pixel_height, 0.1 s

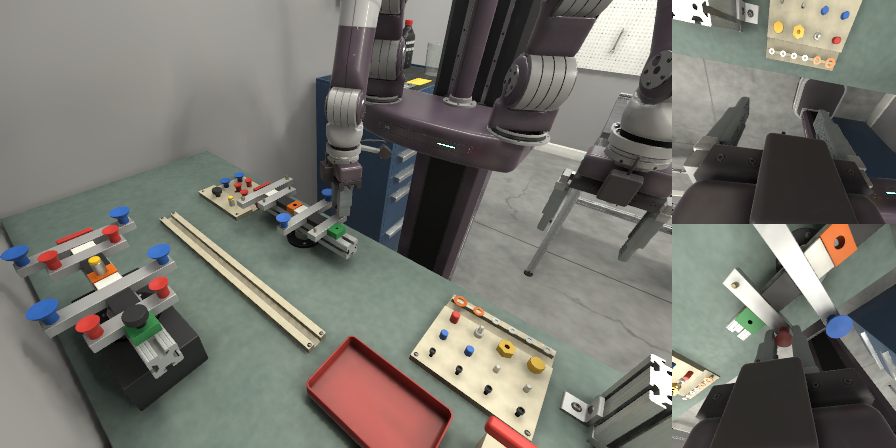R 21 395 577, 0 100 0, -33 0 94, 24. L 380 282 353, 0 100 -1, -75 1 66, 94. Base. Camera 501, 2 61 79, 100 -3 0

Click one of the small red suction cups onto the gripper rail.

R340206108499500500512 L583233219
